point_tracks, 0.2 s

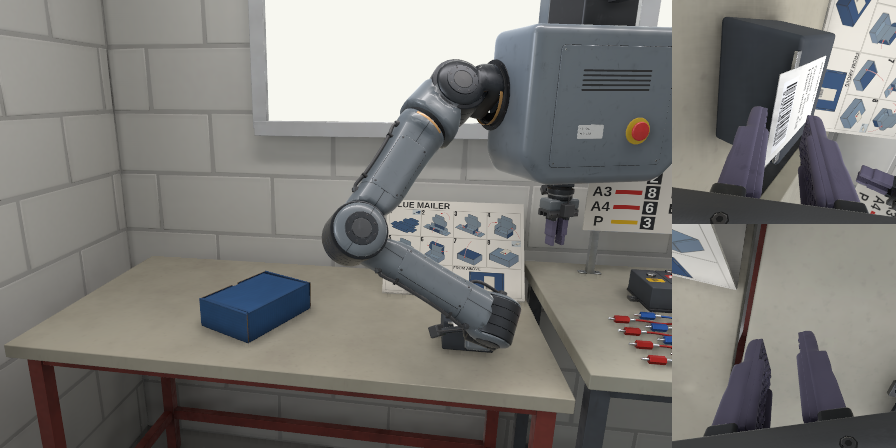R 625 47 1416, 0 97 26, 97 -6 24, 23. L 309 230 1128, 15 18 97, 7 -98 17, 26. Base. Camera 599, 0 -97 -26
0: (558.7, 198.2, 1.385)
1: (547.2, 239.8, 1.411)
2: (560.2, 238.8, 1.421)
10: (477.9, 325.3, 1.011)
11: (471.1, 313.8, 1.132)
12: (470.7, 334.4, 1.124)
base: (0.000, 0.000, 0.000)

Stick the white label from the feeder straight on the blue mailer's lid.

0: (558.8, 198.3, 1.385)
1: (547.2, 239.9, 1.411)
2: (560.2, 238.9, 1.421)
10: (477.3, 324.7, 1.017)
11: (470.8, 313.4, 1.138)
12: (470.3, 333.9, 1.130)
